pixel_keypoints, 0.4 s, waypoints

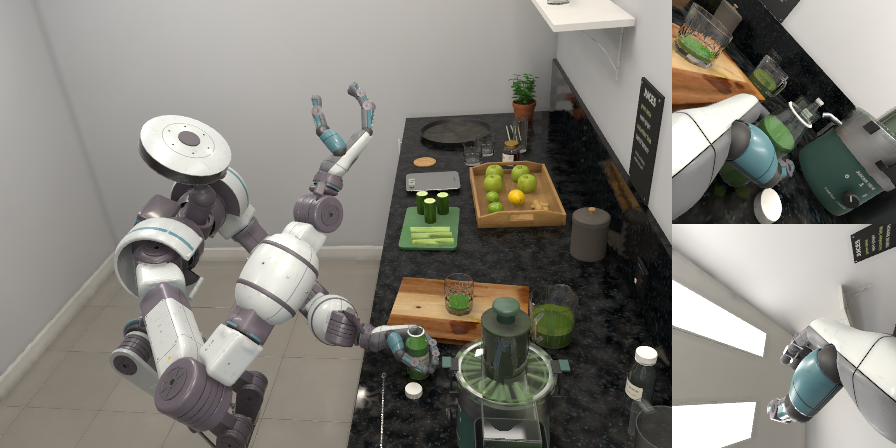R 1 -271 1285, -32 -95 2, 93 -31 19, 64, tips 22 16 153, 30 100 155, 6 100 155. L 227 347 1472, 50 55 -67, -87 32 -38, 7, tips 21 -41 152, 30 -73 152, 6 -64 153. Camera 1091, -11 -87 -48

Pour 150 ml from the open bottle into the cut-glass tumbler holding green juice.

R518389501483318502517304501t500500500i500500500m500500500 L563659500587710501594706499t501492498i500504500m500500500
